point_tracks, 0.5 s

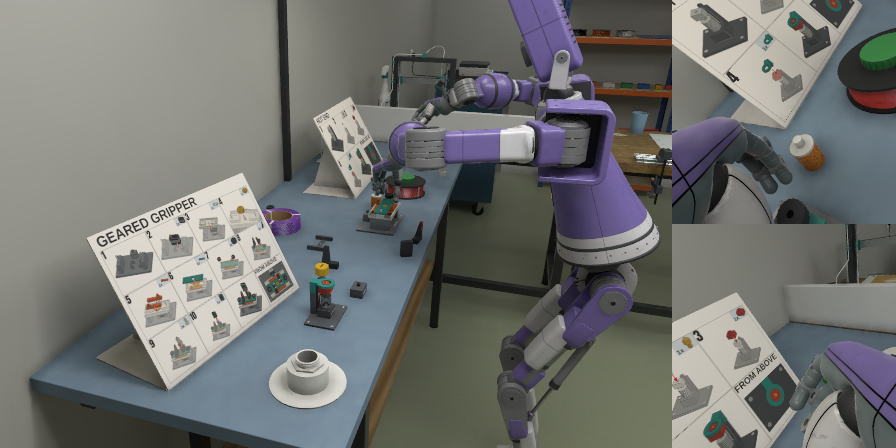R 265 -345 1913, -71 66 25, -4 -39 92, 30, tips 16 16 107, 16 78 108, 6 44 74, -10 40 66. L 158 -90 1692, 1 91 42, 57 34 -75, 60, tips 15 -9 124, 24 -84 125, 6 -84 125, -10 -40 66. Base. Camera 657, 0 -92 -39
0: (437.9, 98.4, 1.882)
1: (412.9, 124.9, 1.890)
2: (410.6, 121.6, 1.935)
3: (0.016, 0.016, 0.107)
4: (0.016, 0.078, 0.108)
5: (0.006, 0.044, 0.074)
6: (-0.010, 0.040, 0.066)
10: (387.8, 155.7, 1.642)
11: (395.2, 197.3, 1.662)
12: (378.6, 189.6, 1.722)
13: (0.015, -0.009, 0.124)
14: (0.024, -0.084, 0.125)
15: (0.006, -0.084, 0.125)
16: (-0.010, -0.040, 0.066)
base: (0.000, 0.000, 0.000)

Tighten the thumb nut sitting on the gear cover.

0: (437.9, 98.4, 1.882)
1: (412.9, 124.9, 1.890)
2: (410.6, 121.7, 1.936)
4: (0.016, 0.078, 0.107)
6: (-0.010, 0.040, 0.065)
10: (384.5, 154.0, 1.654)
11: (394.1, 194.4, 1.680)
12: (371.9, 189.0, 1.723)
15: (0.006, -0.085, 0.125)
16: (-0.010, -0.040, 0.065)
